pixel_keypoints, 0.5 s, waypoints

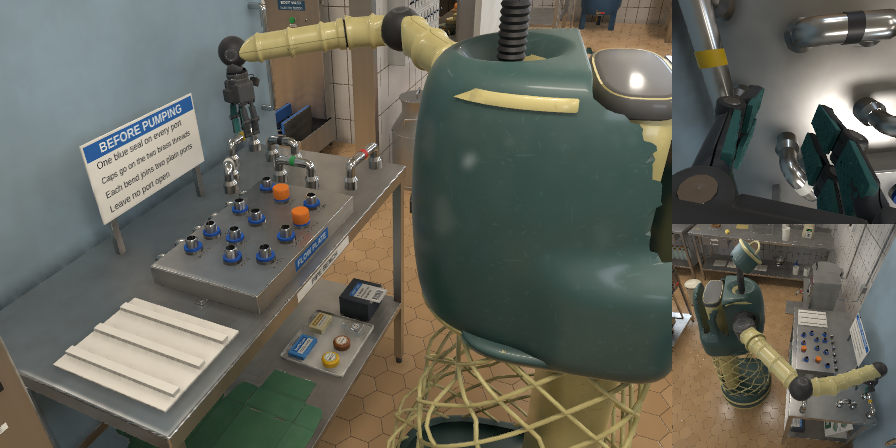R -277 -295 1733, 8 86 50, 65 34 -68, 49. Base. Camera 750, -6 -86 -51

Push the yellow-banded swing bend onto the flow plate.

R396291544394345537412348549 B500500500
